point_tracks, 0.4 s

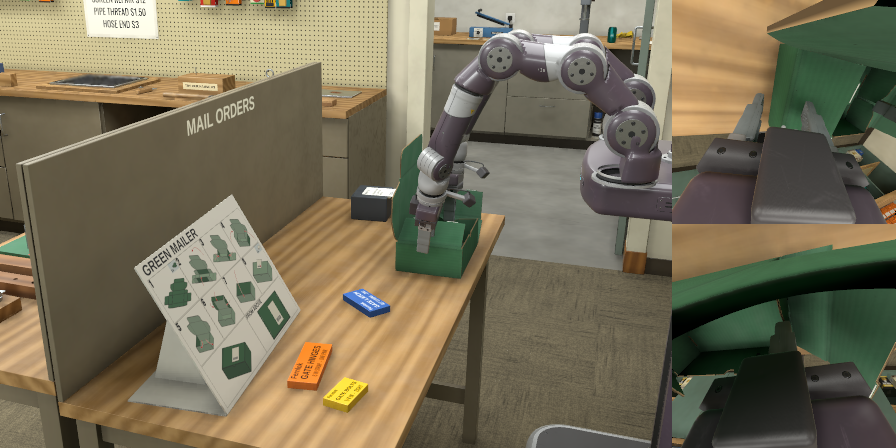R 311 -21 2074, -4 97 23, 33 -21 92, 0. L 219 38 1832, -2 77 63, 31 -60 74, 55. Base. Camera 752, -1 -94 -34
0: (451.2, 172.1, 2.047)
1: (447.4, 216.0, 2.065)
2: (448.8, 214.5, 2.084)
10: (429.9, 199.2, 1.756)
11: (428.4, 229.1, 1.860)
12: (421.6, 248.1, 1.804)
base: (0.000, 0.000, 0.000)

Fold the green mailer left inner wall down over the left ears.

0: (451.2, 174.0, 2.048)
1: (447.4, 217.8, 2.066)
2: (448.8, 216.4, 2.085)
10: (433.8, 197.9, 1.803)
11: (433.4, 233.3, 1.895)
12: (426.7, 248.4, 1.832)
